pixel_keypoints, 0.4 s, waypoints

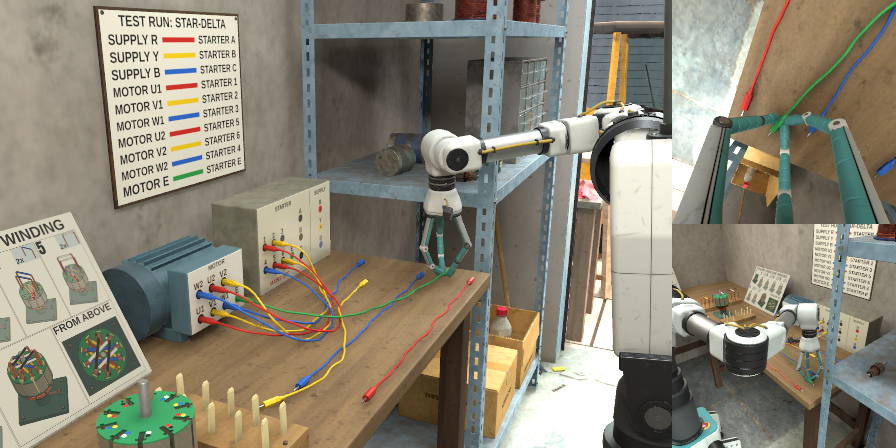R 250 110 1514, 7 94 34, -86 -12 50, 5, tips 0 -14 199, 6 4 197, -5 4 197. Base. Camera 533, -1 -96 -27

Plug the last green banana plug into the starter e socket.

R591467483594541487586539482t500517494i494489496m502490498 B500501500
